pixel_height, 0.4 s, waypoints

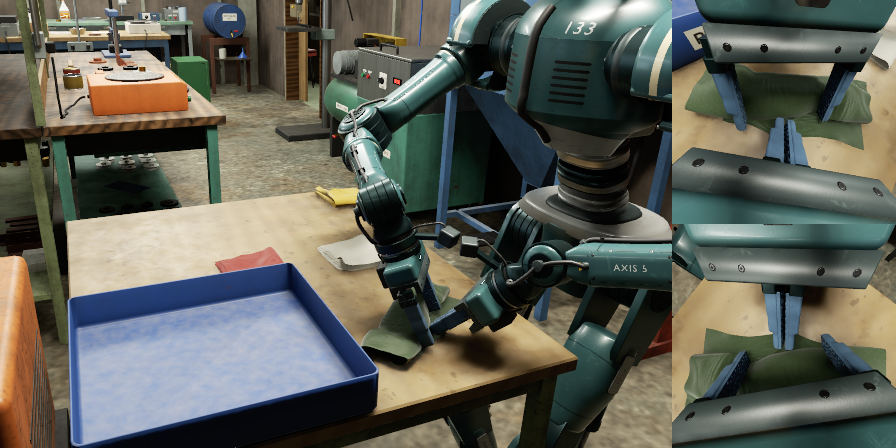R 156 497 842, 40 91 -10, -24 1 -97, 100. L 174 500 833, -61 70 37, 53 1 85, 3. Base. Camera 518, 1 37 93, 100 -2 0

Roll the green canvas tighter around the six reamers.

R428319020500499501500 L444324017500499500501 B500499501
